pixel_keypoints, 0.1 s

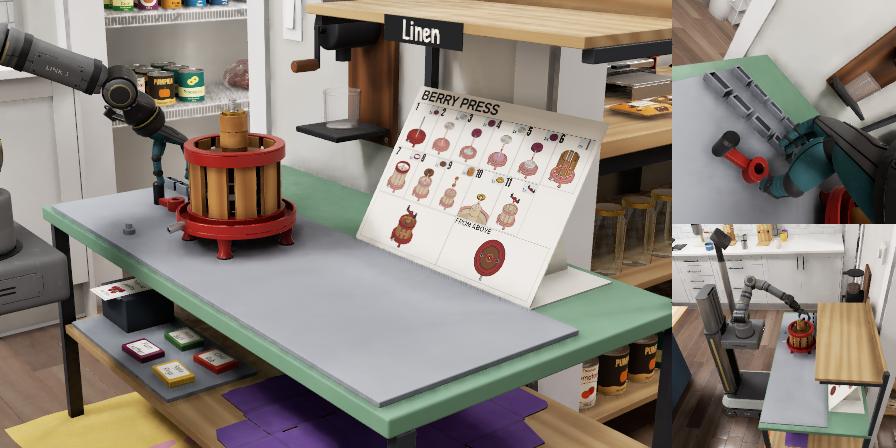R -313 -92 1900, 0 95 30, 82 -17 55, 46, tips 13 10 104, 18 69 105, 4 69 106. Base. Camera 558, 0 -95 -30

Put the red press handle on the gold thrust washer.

R336352503323446502355437504t500500500i500500500m500500500
